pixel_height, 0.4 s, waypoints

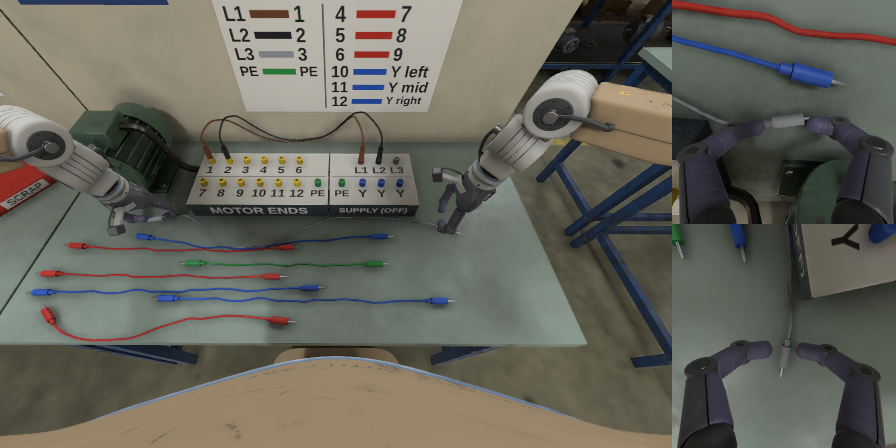R 240 519 347, -20 98 5, 25 0 97, 23, tips 0 -20 130, 0 19 131. L -442 557 371, -3 98 20, -99 0 -15, 41, tips 0 31 131, 0 -27 129. Base. Head 0 57. Camera 566, 0 84 54, 100 0 0

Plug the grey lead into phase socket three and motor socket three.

R438217047500500500501i500500500 L154213031520490479490t500491500i500508501 B500500500
